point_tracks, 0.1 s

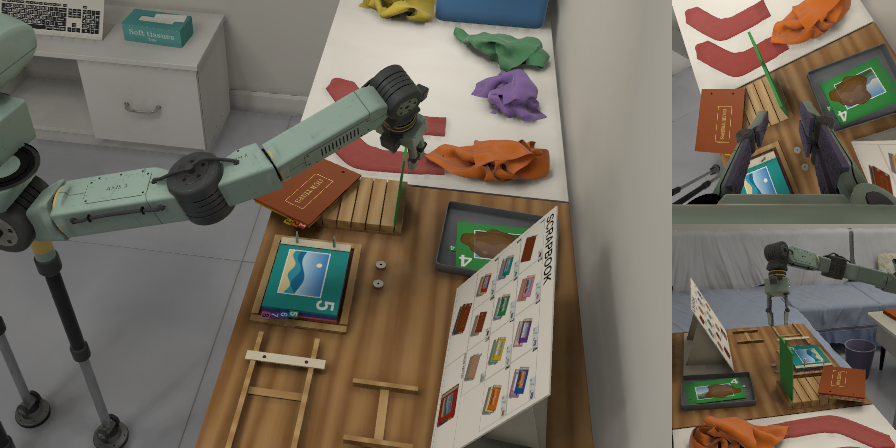R 135 -144 1547, 14 32 94, 83 47 -29, 40. Base. Camera 1191, 1 -74 -68
0: (399.5, 123.8, 1.435)
1: (390.5, 143.7, 1.556)
2: (416.5, 157.2, 1.538)
base: (0.000, 0.000, 0.000)

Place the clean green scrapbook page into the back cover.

0: (399.1, 123.1, 1.440)
1: (385.6, 142.6, 1.560)
2: (415.1, 148.6, 1.551)
